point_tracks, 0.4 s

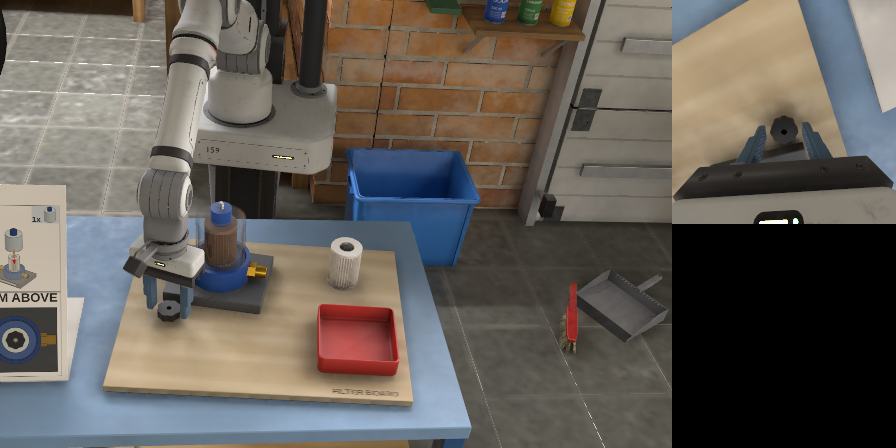R -279 136 1349, -10 81 58, -95 -25 19, 51. Base. Camera 972, 10 -80 -59
0: (165.9, 247.5, 1.279)
1: (187.2, 310.0, 1.342)
2: (148.6, 298.5, 1.356)
base: (0.000, 0.000, 0.000)

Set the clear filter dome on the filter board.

0: (167.8, 200.8, 1.232)
1: (189.0, 267.5, 1.296)
2: (150.6, 256.5, 1.309)
